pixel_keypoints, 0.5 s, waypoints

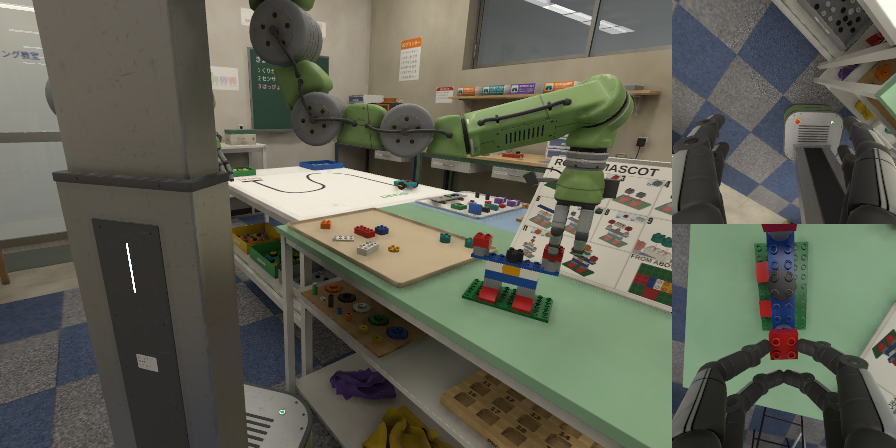R 427 46 656, -1 95 30, 58 -24 78, 25, tips 19 -20 146, 18 21 146, -18 5 140, -18 -6 140. L -429 -157 1190, -2 95 30, 96 9 -25, 126, tips 18 74 147, 18 -74 147, -18 -74 147, -18 74 147. Base. Camera 369, 1 -95 -30

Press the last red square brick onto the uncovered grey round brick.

R741441497726540506728533489t500523490i500467484m500486492r500514492 L369375500 B500500500
